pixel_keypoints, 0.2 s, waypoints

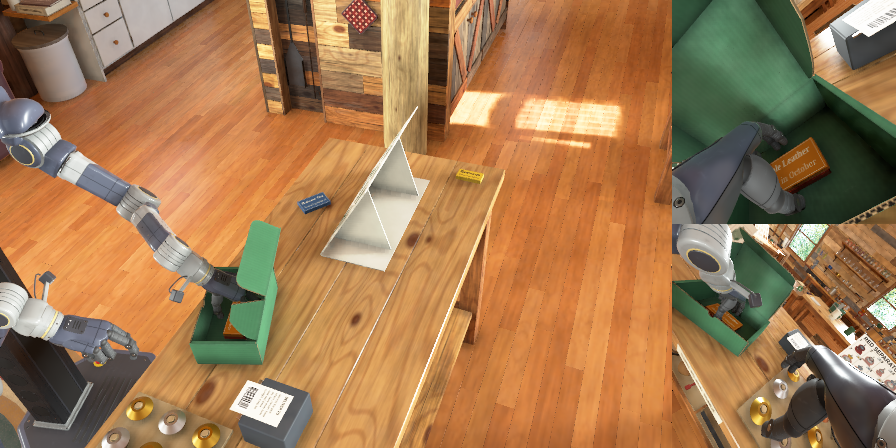R -476 277 1257, 22 73 65, 97 -17 -15, 82, tips 15 -2 124, 24 95 126, 6 95 126, -10 40 66, -21 40 59. L -247 228 1490, 12 74 66, -99 3 14, 76, tips 15 -1 124, 24 -92 125, 7 -92 126, -10 -41 64, -22 -40 58. Base. Camera 1169, -9 -75 -66

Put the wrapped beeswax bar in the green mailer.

R249640500254697500300688500t500500500m500500500r500500500l500500500 L390581495385630495418629496t500500500i500500500m500500500r500500501l501500501 B500500500
